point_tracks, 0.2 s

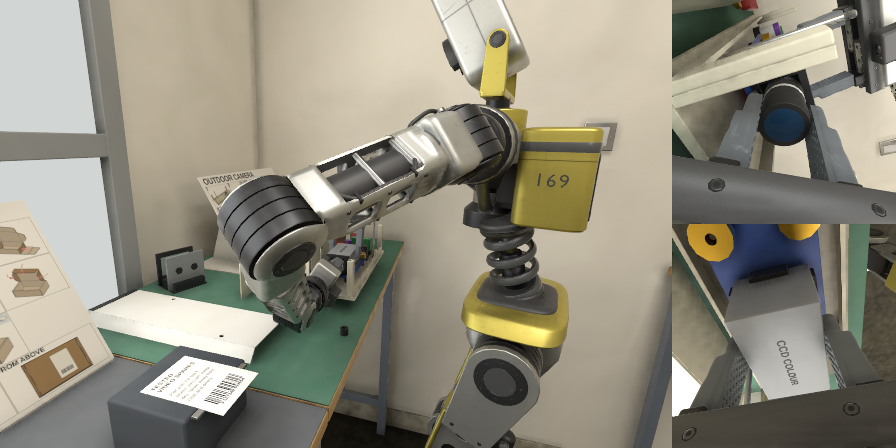R 22 70 882, -9 100 -1, 95 8 -29, 56. L -7 104 795, 31 -21 93, 50 -79 -35, 34. Base. Camera 368, 2 -97 -23
0: (348.1, 203.2, 0.884)
1: (329.4, 249.2, 0.893)
2: (358.5, 252.4, 0.871)
10: (312.5, 289.5, 0.684)
11: (338.1, 260.0, 0.786)
12: (326.0, 278.0, 0.805)
base: (0.000, 0.000, 0.000)

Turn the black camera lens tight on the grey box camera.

0: (348.3, 203.2, 0.884)
1: (330.6, 249.3, 0.892)
2: (357.4, 252.3, 0.872)
10: (312.4, 289.3, 0.684)
11: (340.9, 264.0, 0.786)
12: (323.2, 273.7, 0.804)
